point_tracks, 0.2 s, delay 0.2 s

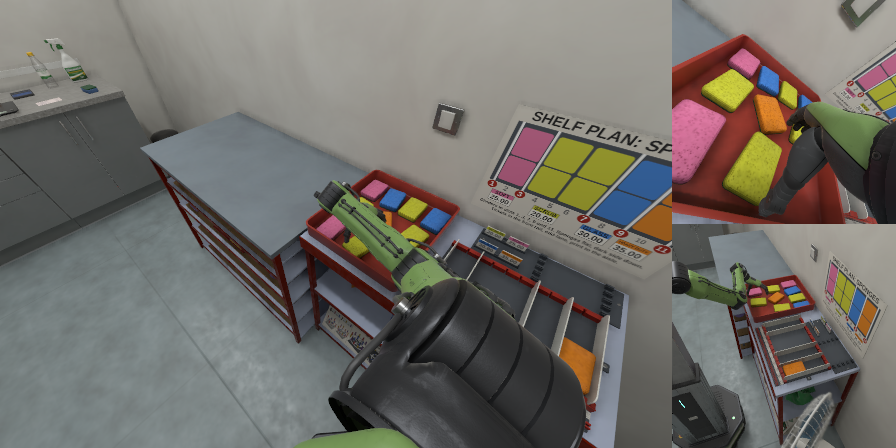R 87 20 855, 10 74 66, 78 -47 41, 96, tips 15 -19 119, 21 113 120, 4 114 121, -13 114 117. Base. Head -49 46. Camera 716, 0 -70 -72
0: (360.3, 199.8, 0.775)
1: (348.0, 238.0, 0.831)
2: (374.4, 221.0, 0.878)
3: (0.015, -0.019, 0.119)
4: (0.021, 0.113, 0.120)
5: (0.004, 0.114, 0.121)
6: (-0.013, 0.114, 0.117)
base: (0.000, 0.000, 0.000)
head: (-0.851, 0.798)

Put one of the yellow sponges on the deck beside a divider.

0: (361.6, 200.9, 0.776)
1: (349.0, 238.9, 0.833)
2: (375.8, 222.1, 0.879)
6: (-0.013, 0.114, 0.118)
head: (-0.850, 0.798)
